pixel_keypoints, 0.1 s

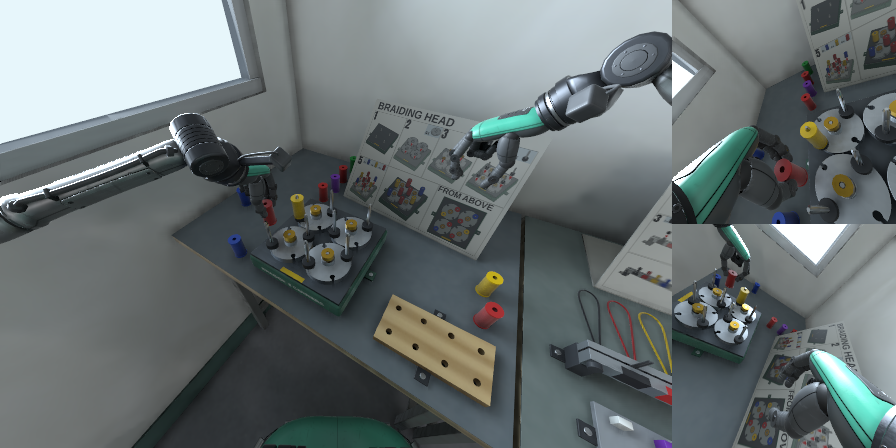R 267 -92 441, 1 71 70, -70 -50 51, 37, tips 15 21 124, 24 73 125, 6 73 125, -10 40 66, -21 39 59. L -159 -40 510, 0 71 71, -7 71 -70, 23, tips 15 -27 124, 24 -65 125, 7 -66 125, -10 -40 59, -21 -41 53. Base. Head 1 36. Camera 468, 0 -71 -71

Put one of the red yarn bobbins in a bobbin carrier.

R665333500651439496619420503t500500500m500500500r500500500l500500500 L433378408442466432446454414t503480494i498511497m500509497r500499499l500499498 B500500500 E501500
